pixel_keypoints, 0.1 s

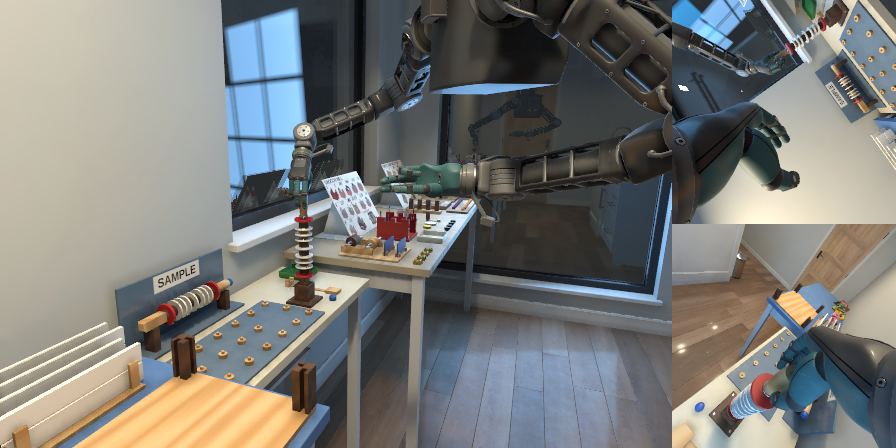R -101 -66 1396, -1 97 23, -14 22 -97, 34, tips 15 22 125, 24 72 126, 6 71 125, -10 40 66. L 117 -75 923, -94 9 -33, 34 21 -92, 45, tips 15 -17 124, 24 -77 126, 7 -77 125, -10 -40 66. Base. Camera 557, 0 -98 -22

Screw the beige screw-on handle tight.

R466409501465463503469469498t500500500m500500500r500500500 L606438500562447503550441497t500500500i500500500m500500500r500500500 B500500500
